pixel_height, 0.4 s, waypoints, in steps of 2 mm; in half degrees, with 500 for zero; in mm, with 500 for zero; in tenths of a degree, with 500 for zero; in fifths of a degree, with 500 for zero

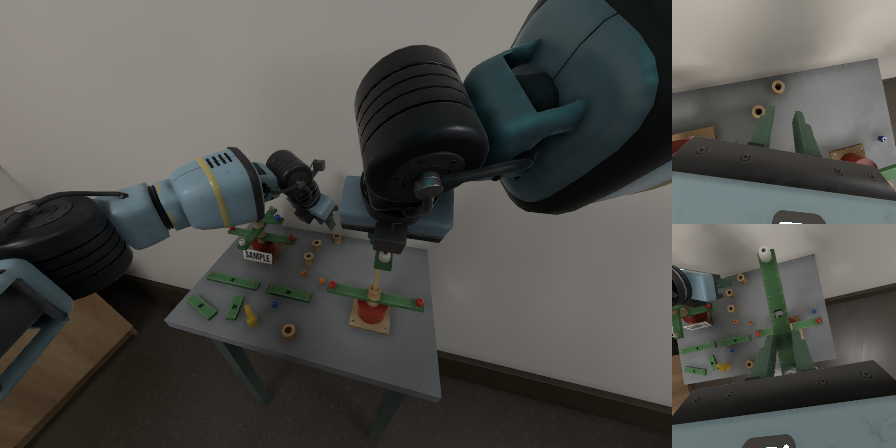R 75 224 250, 12 87 48, 97 -1 -24, 23. L -26 371 479, 31 87 39, 79 -1 -61, 26. Base. Head 0 38. Camera 1298, 0 62 79, 100 0 0

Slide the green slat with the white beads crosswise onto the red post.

R376281485499500500478 L325221463500500500500
